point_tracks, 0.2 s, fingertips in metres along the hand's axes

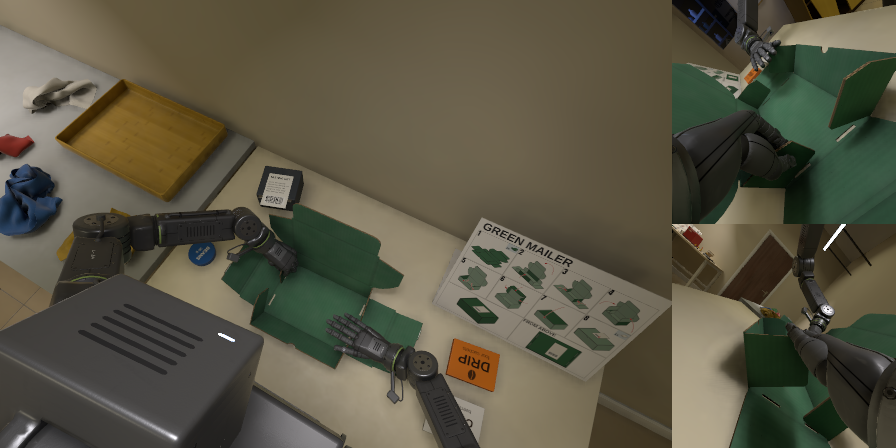R 35 306 963, -47 16 87, -73 -63 -27, 25, tips 47 87 62, 23 121 81, 4 129 86, -15 122 82, -33 103 72. L -143 130 1040, 0 45 89, -88 -43 22, 0, tips 13 -33 103, 18 -43 105, 3 -43 105, -11 -42 101, -23 -40 91. Base. Camera 1036, 1 -46 -89
0: (375.0, 348.9, 0.858)
1: (355.1, 347.4, 0.969)
2: (342.5, 337.9, 0.957)
3 thumb: (0.047, 0.087, 0.062)
4 index: (0.023, 0.121, 0.081)
5 middle: (0.004, 0.129, 0.086)
6 ring: (-0.015, 0.122, 0.082)
7 little: (-0.033, 0.103, 0.072)
10: (277.5, 253.4, 0.933)
11: (280.1, 268.4, 1.042)
12: (286.3, 271.7, 1.037)
13 thumb: (0.013, -0.033, 0.103)
14 index: (0.018, -0.043, 0.105)
15 middle: (0.003, -0.043, 0.105)
16 ring: (-0.011, -0.042, 0.101)
17 little: (-0.023, -0.040, 0.091)
base: (0.000, 0.000, 0.000)

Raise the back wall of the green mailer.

0: (377.8, 341.0, 0.869)
1: (358.0, 339.9, 0.980)
2: (345.5, 330.5, 0.968)
3 thumb: (0.047, 0.087, 0.063)
4 index: (0.022, 0.120, 0.082)
6 ring: (-0.015, 0.121, 0.082)
7 little: (-0.033, 0.103, 0.071)
10: (277.7, 253.8, 0.935)
11: (280.2, 268.9, 1.043)
12: (286.3, 272.2, 1.039)
13 thumb: (0.017, -0.058, 0.091)
14 index: (0.016, -0.024, 0.095)
15 middle: (0.003, -0.039, 0.103)
16 ring: (-0.010, -0.041, 0.101)
17 little: (-0.025, -0.039, 0.091)
